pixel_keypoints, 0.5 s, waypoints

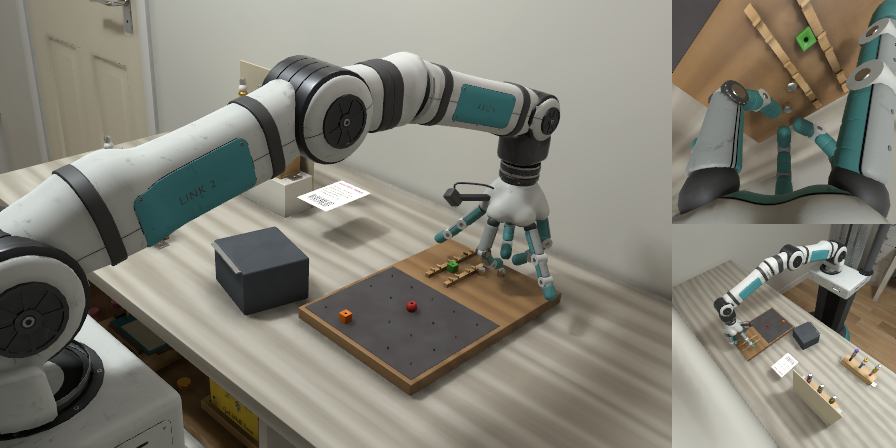R 272 64 1155, -3 89 46, 77 -27 58, 22, tips 0 -19 133, 110 -35 132, 11 16 133, -11 15 133, -111 -36 131. Base. Camera 622, 3 -89 -46

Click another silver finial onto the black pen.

R674474513656577514670567511t500500500i503499496m499499500r500499500l499500499 B500500500
